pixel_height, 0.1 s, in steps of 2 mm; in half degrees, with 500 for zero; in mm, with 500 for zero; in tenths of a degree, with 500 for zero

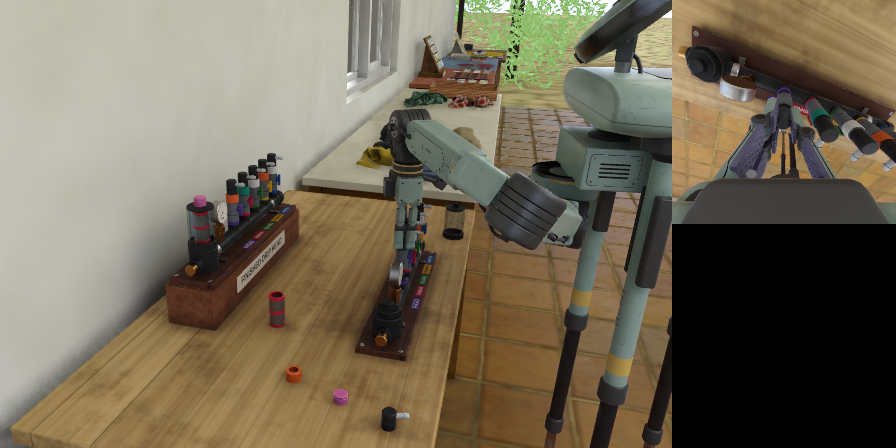R 155 492 1177, 0 100 0, -9 0 100, 13. Base. Camera 1459, 1 36 93, 100 -2 0

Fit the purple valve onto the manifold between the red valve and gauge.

R402242478500497500493 B500500500
